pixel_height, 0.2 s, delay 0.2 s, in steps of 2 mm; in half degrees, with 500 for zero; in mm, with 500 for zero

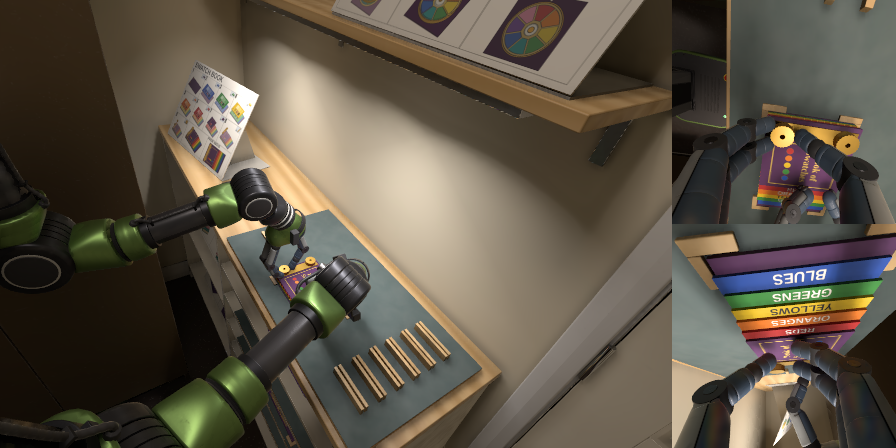R 33 591 551, -36 74 56, -85 -1 -53, 15, tips 0 -16 145, 12 16 147, -12 16 147. L -53 594 589, 0 100 0, 80 0 59, 19, tips 0 19 145, 12 -18 146, -12 -17 146. Camera 1527, 7 61 79, 99 -11 0

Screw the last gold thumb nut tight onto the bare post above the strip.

R320281467500500500501t500500500i500501501m500500500 L284266466499402500505t500502500i500498500m500497500
